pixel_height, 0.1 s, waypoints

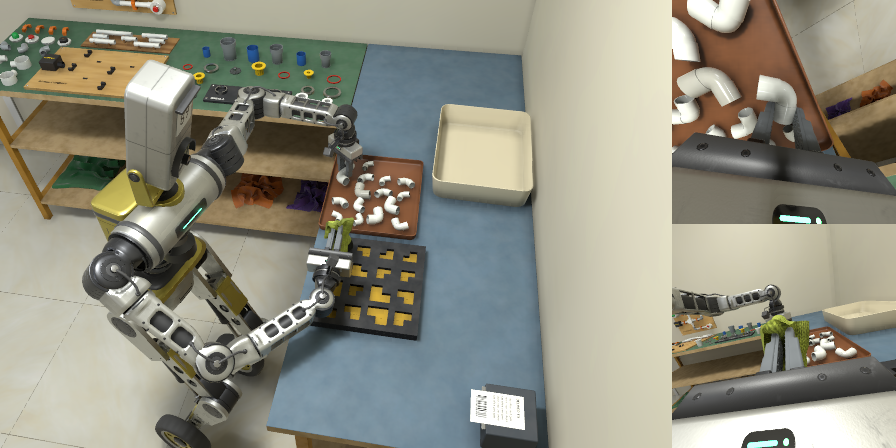R -17 1133 1039, 19 -20 96, 98 0 -19, 6. L 8 1256 1408, 0 100 0, -64 0 77, 26. Base. Camera 1292, -1 73 68, 100 2 0

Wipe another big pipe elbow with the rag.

R336229159499499501499 L344172028500501500514 B500500500
